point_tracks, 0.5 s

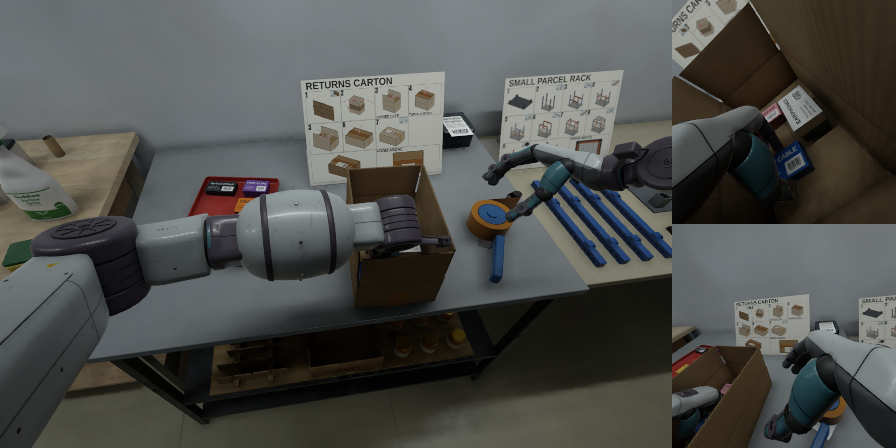R 347 -63 687, -64 53 55, -7 -76 65, 91, tips 21 2 154, 30 114 155, 6 113 154. L 97 106 793, -8 79 61, 6 61 -79, 27, tips 21 -24 153, 22 -89 154, 9 -55 79. Base. Head -8 49. Camera 755, 0 -66 -75
0: (561.6, 154.9, 0.621)
1: (513.8, 212.1, 0.651)
2: (492.6, 174.7, 0.723)
3: (0.021, 0.002, 0.154)
4: (0.030, 0.114, 0.155)
5: (0.006, 0.113, 0.154)
10: (384.0, 228.1, 0.721)
11: (377.2, 274.6, 0.775)
12: (374.1, 260.5, 0.812)
13: (0.021, -0.024, 0.153)
14: (0.022, -0.089, 0.154)
15: (0.009, -0.055, 0.079)
base: (0.000, 0.000, 0.000)
head: (-0.131, 0.847)

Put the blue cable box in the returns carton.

0: (561.4, 155.1, 0.621)
1: (513.6, 212.1, 0.652)
2: (492.5, 174.9, 0.724)
5: (0.006, 0.113, 0.155)
10: (383.4, 227.8, 0.719)
11: (376.7, 274.6, 0.773)
12: (373.6, 260.1, 0.811)
13: (0.021, -0.023, 0.153)
14: (0.022, -0.090, 0.154)
15: (0.009, -0.055, 0.080)
